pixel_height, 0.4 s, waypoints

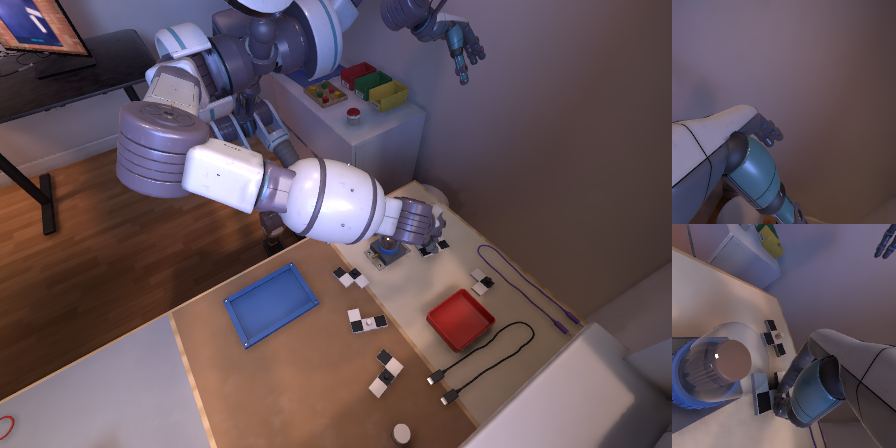R 240 691 483, 41 90 -12, 36 -4 93, 0, tips 21 41 153, 24 69 155, 9 53 90. L 344 398 844, 58 75 -33, -50 0 -87, 119, tips 21 14 152, 30 -130 154, 6 -130 154. Base. Camera 720, -3 78 62, 100 3 0

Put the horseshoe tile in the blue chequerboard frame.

R434241032500500500499t501509498i501493498m500500495 L470065322 B500500500
